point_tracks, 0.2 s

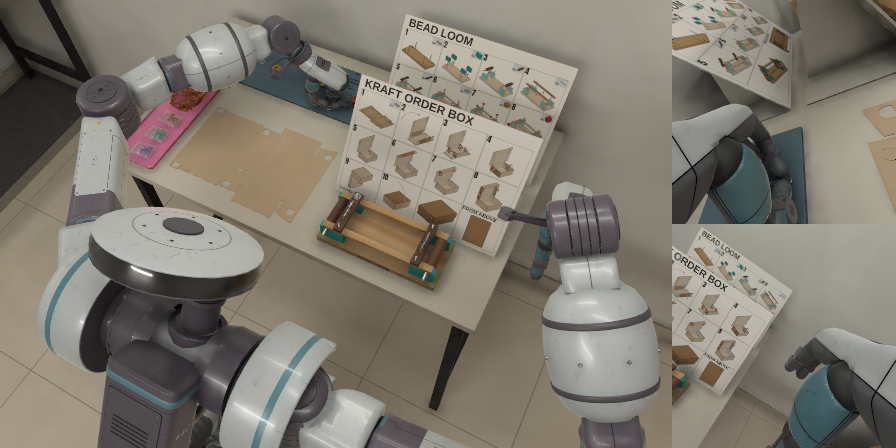R 374 24 1074, 4 53 85, 47 -76 45, 119, tips 21 -14 152, 30 130 154, 6 130 155. L -13 -319 1676, 5 52 85, -99 -10 12, 0, tips 24 -42 134, 27 -70 136, 9 -54 86. Base. Camera 2068, -5 -53 -85
0: (569.5, 198.1, 0.972)
1: (537.1, 268.5, 1.043)
2: (562.0, 206.8, 1.105)
3: (0.021, -0.014, 0.152)
4: (0.030, 0.130, 0.154)
5: (0.006, 0.130, 0.155)
10: (327.2, 73.1, 1.574)
11: (326.4, 105.0, 1.677)
12: (333.7, 105.6, 1.675)
13: (0.024, -0.042, 0.134)
14: (0.027, -0.070, 0.136)
15: (0.009, -0.054, 0.086)
base: (0.000, 0.000, 0.000)

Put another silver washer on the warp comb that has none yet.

10: (327.1, 72.8, 1.573)
11: (326.3, 104.8, 1.676)
12: (333.6, 105.3, 1.674)
13: (0.024, -0.045, 0.132)
14: (0.027, -0.068, 0.134)
15: (0.009, -0.054, 0.084)
